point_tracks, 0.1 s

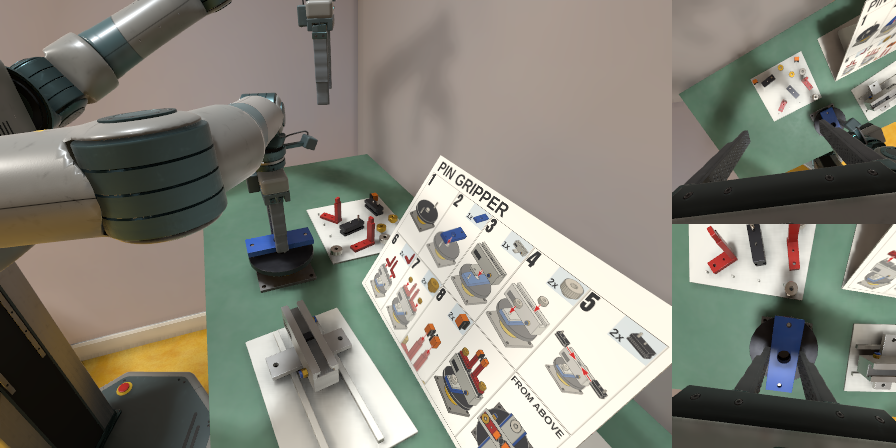R -120 30 754, 3 84 55, 32 51 -80, 49. L -24 -288 771, 3 84 55, -2 55 -84, 128. Base. Camera 519, -3 -84 -55
0: (270.8, 186.2, 0.688)
1: (275.2, 228.4, 0.782)
2: (281.4, 246.3, 0.726)
10: (321.0, 25.9, 0.705)
11: (322.0, 98.0, 0.709)
12: (325.4, 81.9, 0.833)
base: (0.000, 0.000, 0.000)

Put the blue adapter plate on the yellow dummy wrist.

0: (272.1, 192.8, 0.696)
1: (276.7, 235.1, 0.786)
2: (282.1, 250.5, 0.738)
10: (321.0, 25.9, 0.705)
11: (322.1, 98.1, 0.709)
12: (325.4, 81.9, 0.832)
base: (0.000, 0.000, -0.001)
